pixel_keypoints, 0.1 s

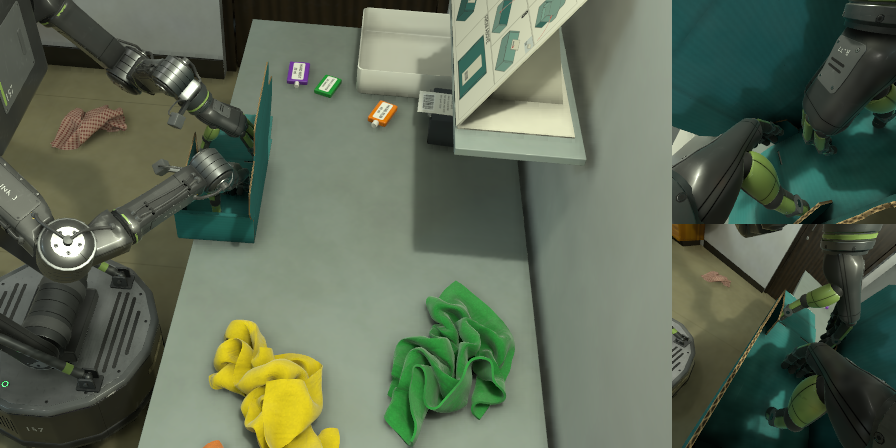R -236 -44 1670, -3 68 74, 13 -73 67, 62, tips 15 10 124, 21 86 125, 4 86 125, -13 86 121, -27 88 109. L -227 -146 1717, -5 66 75, -100 -5 -2, 96, tips 16 11 123, 22 -107 123, 4 -103 126, -13 -105 122, -28 -103 103. Base. Camera 2028, 4 -67 -74

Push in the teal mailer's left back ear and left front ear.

R383413505381494505390457503t499500500i499500500m500499501l499499500 L392336499367397499422401499t502500500i499503501m501498500r500499500l500499500 B500500500
